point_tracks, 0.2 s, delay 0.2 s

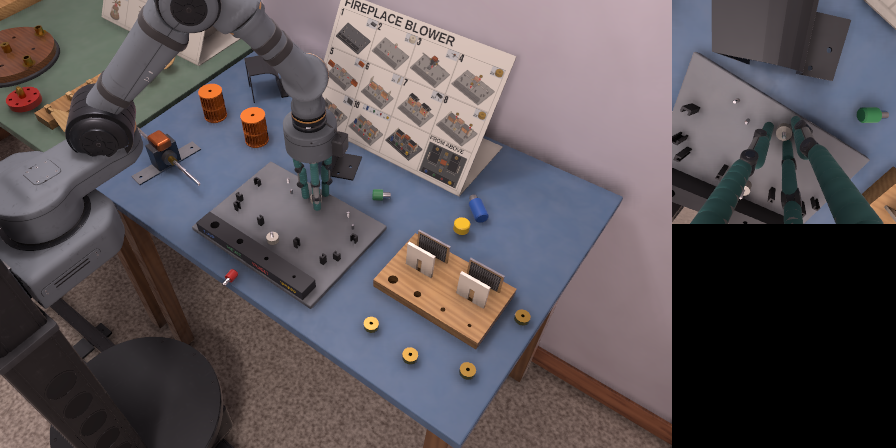R -42 -60 1253, 3 65 76, 80 -47 37, 33. Base. Camera 940, -3 -65 -76
0: (311.3, 152.0, 1.162)
1: (304.6, 200.3, 1.244)
2: (325.2, 188.8, 1.263)
base: (0.000, 0.000, 0.000)

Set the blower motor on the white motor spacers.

0: (309.1, 141.6, 1.143)
1: (302.4, 191.3, 1.225)
2: (323.4, 179.8, 1.244)
